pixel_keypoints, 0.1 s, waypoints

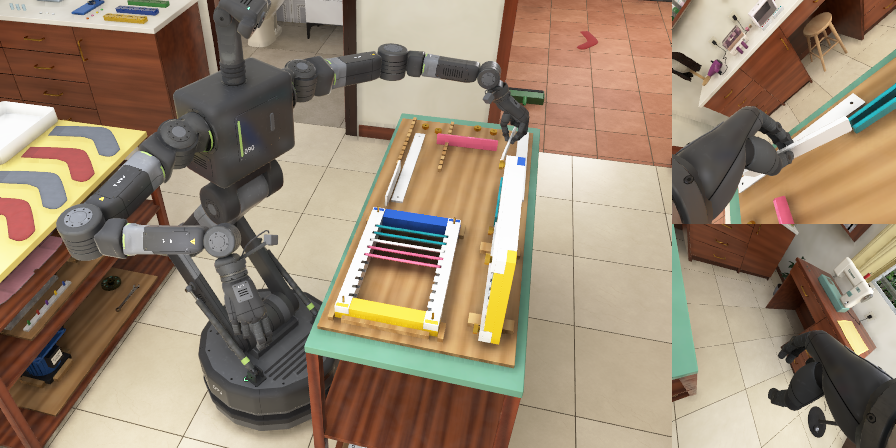R -173 238 1356, 3 78 63, 45 55 -70, 50, tips 15 14 124, 24 79 126, 6 80 126, -10 40 66, -21 39 59. L 562 -275 1977, -1 77 63, -94 -23 27, 2, tips 14 -37 124, 23 -53 126, 7 -54 125, -10 -41 57, -22 -41 52. Base. Camera 1171, -3 -78 -63

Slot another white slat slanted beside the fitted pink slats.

R415602500414643502428678498t500500500i500500500m500500500r500500500l500500500 L673334468660383471664385472t502485494i499509496m499506497r499498498l500499498 B500500500
